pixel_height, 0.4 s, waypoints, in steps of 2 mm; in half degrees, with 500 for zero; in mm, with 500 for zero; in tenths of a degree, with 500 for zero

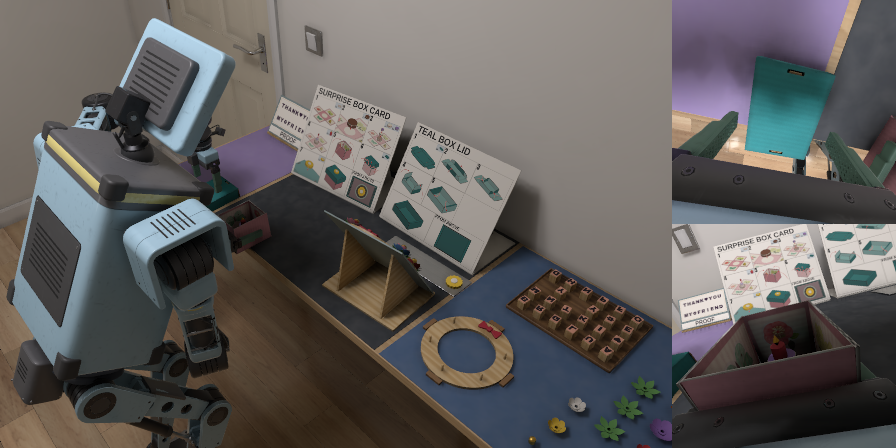R -285 1078 1373, 76 9 65, 65 1 -76, 91. L -427 1038 1552, 0 100 0, 67 0 -75, 110. Base. Camera 1917, -2 62 79, 100 3 0

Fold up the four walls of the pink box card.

R247225419500500500499 L208184430500500500500
